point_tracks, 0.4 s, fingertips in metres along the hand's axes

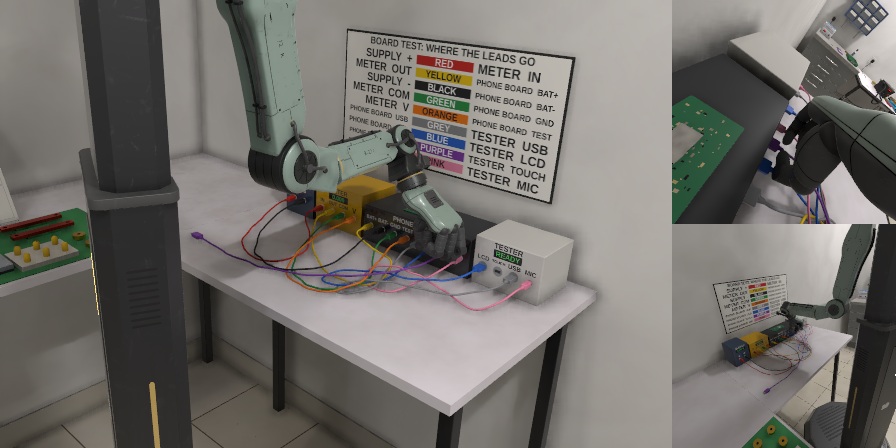R 217 76 1428, -4 90 43, 72 32 -61, 4, tips 22 39 129, 24 71 130, 8 53 82, -13 50 73. Base. Camera 643, 3 -93 -38
0: (441.8, 207.3, 1.377)
1: (431.0, 256.2, 1.436)
2: (440.3, 260.2, 1.421)
3 thumb: (0.022, 0.039, 0.129)
4 index: (0.024, 0.071, 0.130)
5 middle: (0.008, 0.053, 0.082)
6 ring: (-0.013, 0.050, 0.073)
base: (0.000, 0.000, 0.000)

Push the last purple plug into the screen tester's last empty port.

0: (422.6, 188.4, 1.363)
1: (408.9, 237.6, 1.425)
2: (424.8, 243.4, 1.403)
3 thumb: (0.022, 0.030, 0.129)
4 index: (0.023, 0.084, 0.130)
5 middle: (0.008, 0.052, 0.090)
6 ring: (-0.013, 0.049, 0.080)
